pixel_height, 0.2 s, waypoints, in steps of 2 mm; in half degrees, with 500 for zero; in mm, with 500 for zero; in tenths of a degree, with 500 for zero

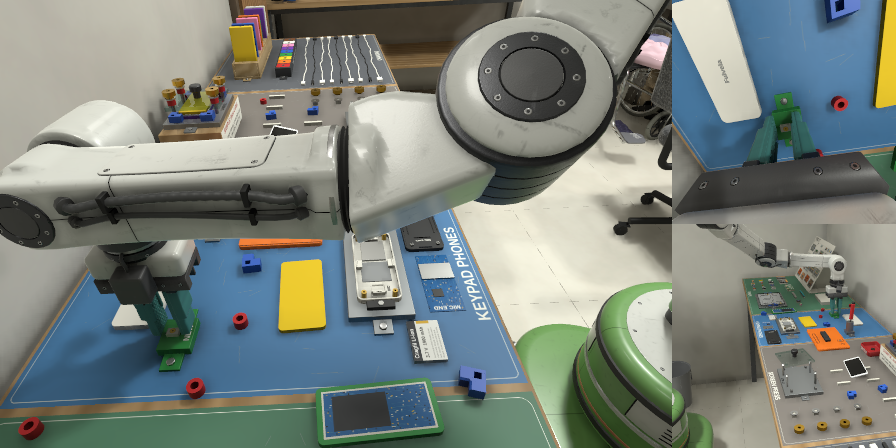R -214 381 319, 0 100 0, 100 0 2, 23. Base. Camera 1208, -3 61 79, 100 4 0

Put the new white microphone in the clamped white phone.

R171319414500500500493 B500500500
